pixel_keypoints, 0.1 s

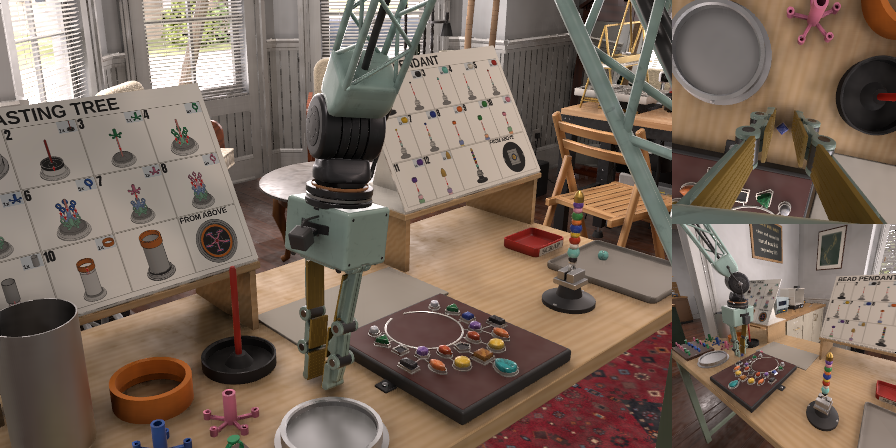R -17 201 1005, -8 96 25, -70 -24 68, 26. Base. Camera 559, -2 -94 -34

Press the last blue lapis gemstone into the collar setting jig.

R495581495499709496477690497 B500500500
